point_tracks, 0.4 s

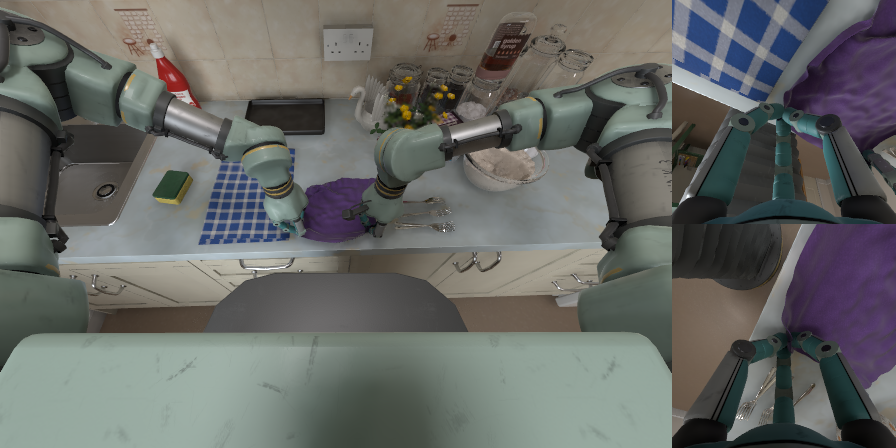R 91 11 612, -9 55 83, 0 -84 55, 0, tips 0 -3 146, 6 8 148, -6 3 149. L -97 12 613, 10 55 83, 42 -78 47, 0, tips 0 6 146, 10 -2 148, -4 -3 146. Base. Head 0 60. Camera 1484, 0 -50 -87
0: (383.9, 196.9, 0.512)
1: (371.9, 231.1, 0.607)
2: (371.3, 224.2, 0.618)
3: (0.000, -0.003, 0.146)
4: (0.006, 0.008, 0.148)
5: (-0.006, 0.003, 0.149)
10: (282.8, 196.7, 0.514)
11: (297.9, 224.5, 0.618)
12: (293.9, 230.9, 0.608)
13: (0.000, 0.006, 0.146)
14: (0.010, -0.002, 0.148)
15: (-0.004, -0.003, 0.146)
base: (0.000, 0.000, 0.000)
head: (-0.002, 1.046)

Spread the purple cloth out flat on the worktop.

0: (381.8, 202.7, 0.523)
1: (372.3, 243.4, 0.608)
2: (370.1, 217.0, 0.646)
3: (0.000, 0.029, 0.120)
4: (-0.033, -0.019, 0.105)
5: (0.036, -0.020, 0.103)
10: (285.6, 202.8, 0.524)
11: (303.6, 219.1, 0.643)
12: (290.0, 241.5, 0.612)
13: (0.000, -0.025, 0.121)
14: (-0.033, 0.019, 0.105)
15: (0.032, 0.019, 0.107)
